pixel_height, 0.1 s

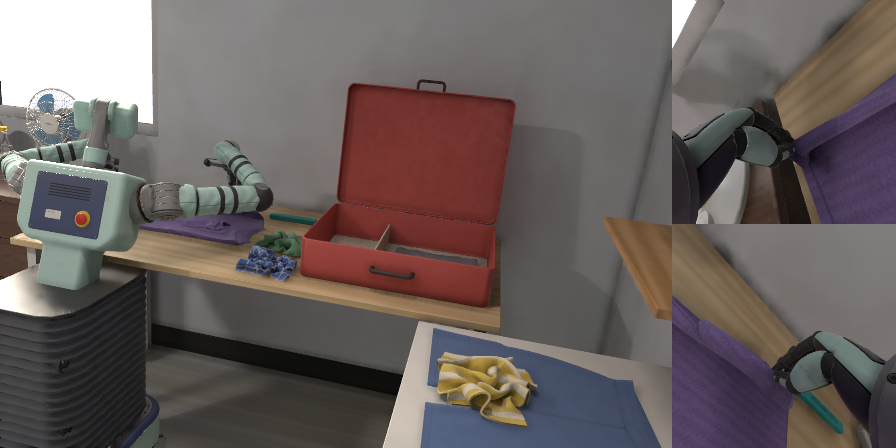R -336 638 2252, 0 100 0, 25 -1 97, 0, tips 13 38 102, 18 45 105, 3 44 104. L -839 687 2384, 0 100 0, -8 0 -100, 0, tips 16 -41 102, 20 -49 106, 4 -41 102. Base. Camera 748, 2 31 95, 100 -8 0

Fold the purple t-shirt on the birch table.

R230193108499500500500t504521489i498483492m501493496 L110185059500500500500t501481489i496521490m500502499 B500500500
